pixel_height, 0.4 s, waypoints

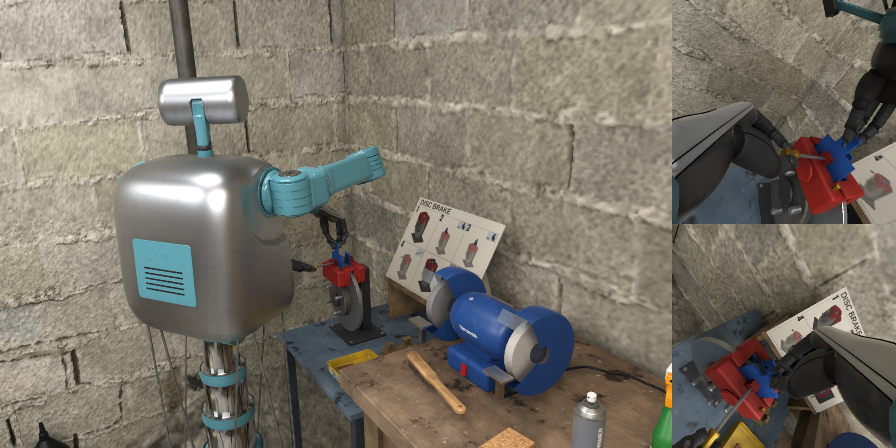R -31 581 1707, 11 96 -24, 84 4 54, 0, tips 16 39 125, 21 54 125, 5 52 125. L -115 641 1662, 86 31 40, 45 -9 -89, 1, tips 15 -36 124, 16 -57 125, 7 -45 63. Base. Camera 909, -2 29 96, 100 5 0

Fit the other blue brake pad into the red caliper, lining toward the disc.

R335246318t499514495i499492496m500492496 L310267269500500500499t501485495i503515494m500500500
